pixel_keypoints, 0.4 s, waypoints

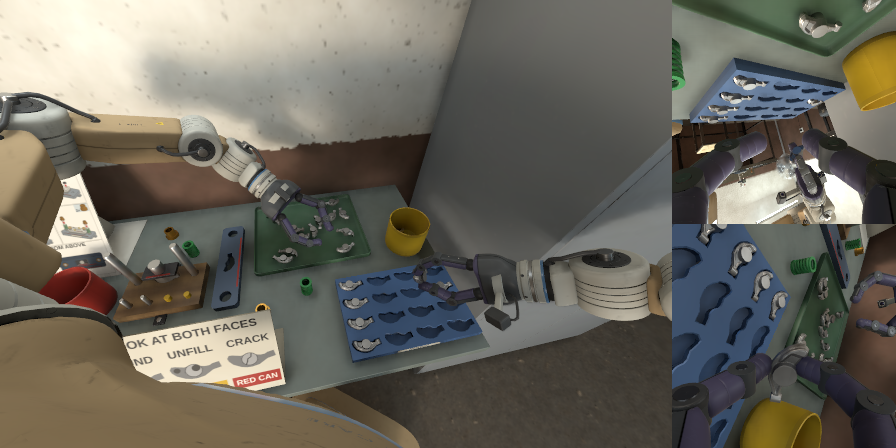R 165 102 456, -73 13 67, -42 -85 -30, 15, tips 0 -17 146, 0 15 146. L -31 21 534, 75 64 18, 56 -75 36, 25, tips 0 22 146, 0 -20 146. Base. Head 25 47. Camera 1347, 0 -68 -73

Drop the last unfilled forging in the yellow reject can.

R660561508609600523603586555t500511496i500484494 L442435539472486622459506609t500500499i500499500 B500500500 E499500
